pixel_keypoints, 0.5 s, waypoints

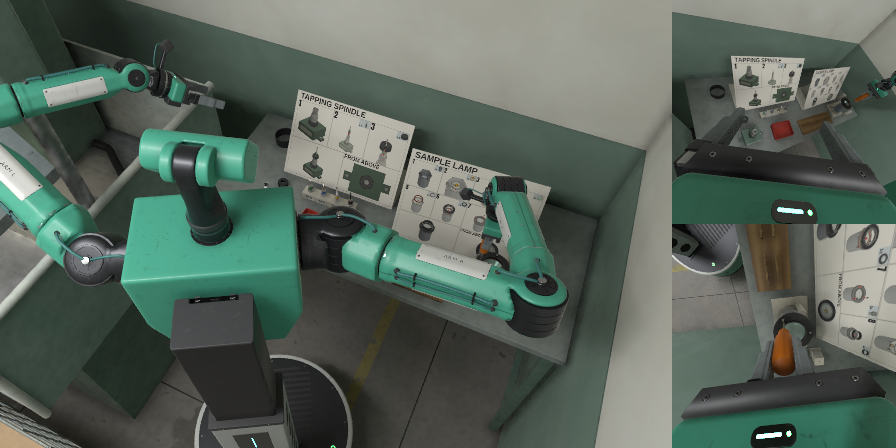R 409 45 1440, 1 59 81, 35 -76 55, 25. L -328 -335 1406, 76 9 64, 53 49 -69, 110. Base. Camera 2283, -1 -59 -81

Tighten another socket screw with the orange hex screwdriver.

R660484499652527505646521494 L332291500384321500366297500 B500500500
